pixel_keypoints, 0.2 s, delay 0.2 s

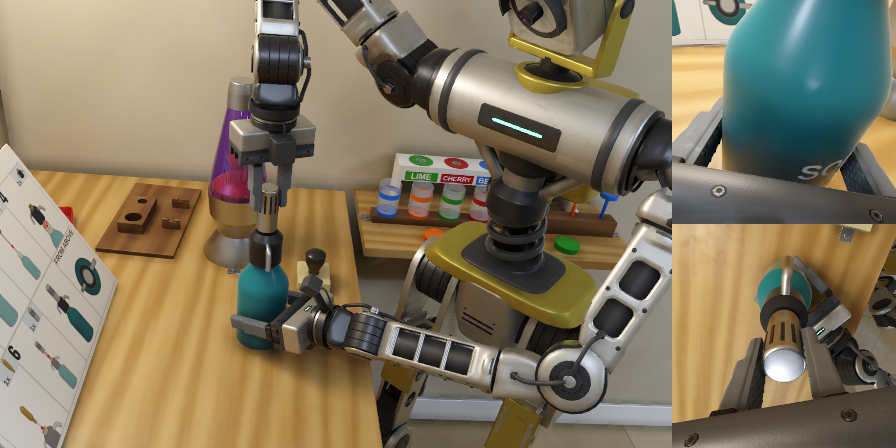R -99 -36 939, -11 85 52, 88 -16 45, 30. L -132 138 1052, -86 -14 50, 51 -40 76, 81. Base. Camera 728, 11 -85 -52

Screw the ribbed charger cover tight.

R437347498412464495451455502 L480646500435603496402644504 B500500500
